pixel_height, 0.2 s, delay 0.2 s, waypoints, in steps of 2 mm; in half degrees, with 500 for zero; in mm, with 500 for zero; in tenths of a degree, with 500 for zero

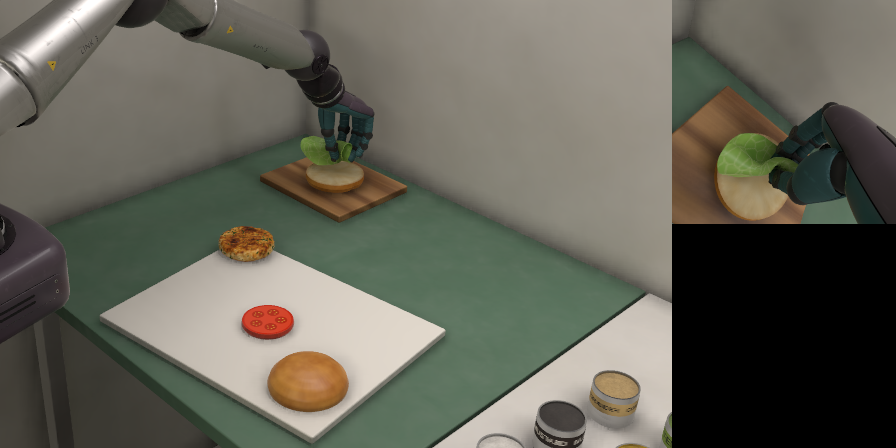R 32 718 1529, 0 100 1, 63 -1 78, 0, tips 15 38 125, 21 54 125, 4 53 125, -12 48 122, -27 50 110. Base. Camera 1653, 2 49 87, 100 -4 0

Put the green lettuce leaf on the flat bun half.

R338154464500500500499t500501500i500499499m500501500r500502500l500500500 B500500500
